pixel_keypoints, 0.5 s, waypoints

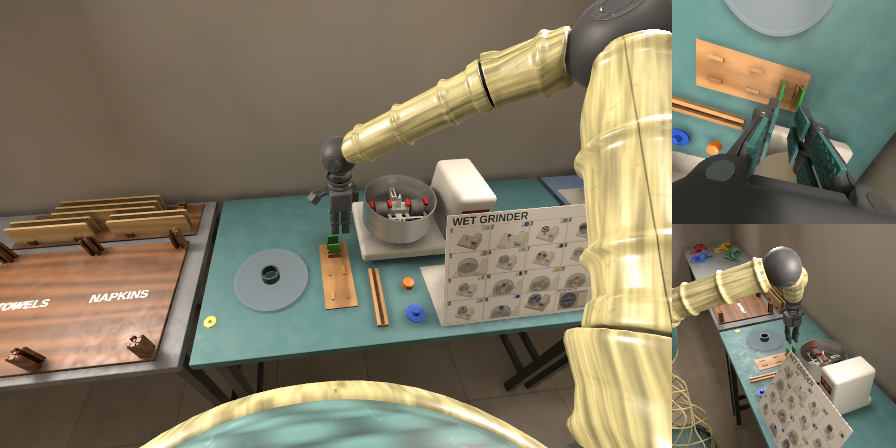R 11 1 867, 2 69 72, -11 -72 69, 22. Base. Camera 1616, 0 -69 -72

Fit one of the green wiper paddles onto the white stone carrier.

R497472526499525524497509523 B500500500
